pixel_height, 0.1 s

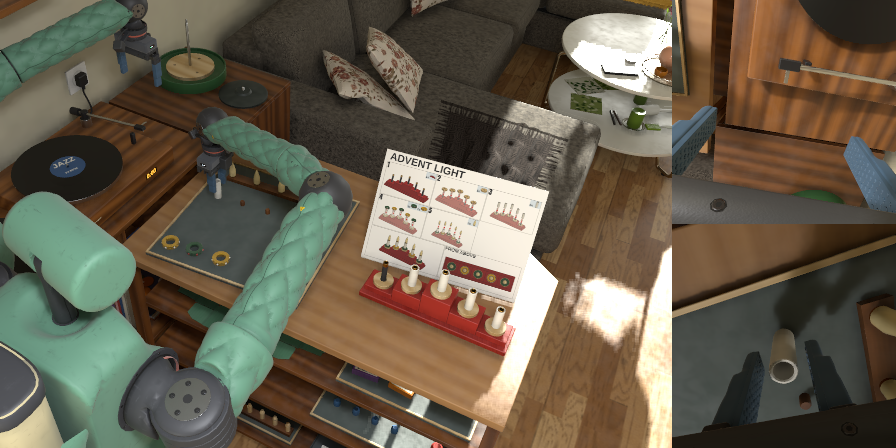R -260 1304 1529, 0 100 0, 46 0 89, 36. L -482 1071 1709, 0 100 0, -87 0 49, 110. Camera 1361, 4 69 73, 100 -6 0

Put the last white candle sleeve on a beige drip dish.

R217186045500500500500 L140074290500500500500
